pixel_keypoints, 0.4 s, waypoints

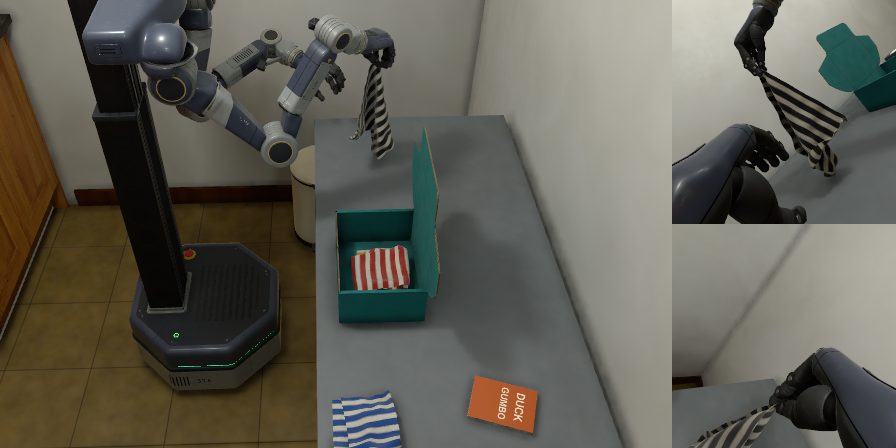R 106 -418 1765, 24 51 83, 65 -72 25, 0, tips 12 47 124, 23 49 125, 3 52 127, -12 49 120, -27 49 110. L -22 -381 1988, 53 81 24, -60 17 78, 56, tips 15 -11 124, 21 -82 125, 4 -82 125, -13 -82 121, -28 -85 109. Base. Camera 2044, 0 -72 -69

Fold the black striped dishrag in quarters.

R530207500536263499543252500t505515493i497489496m501492496r500500500l500500500 L460278487482335484497313481t500502500i500498500m500499500r500499500l501499500 B500500500
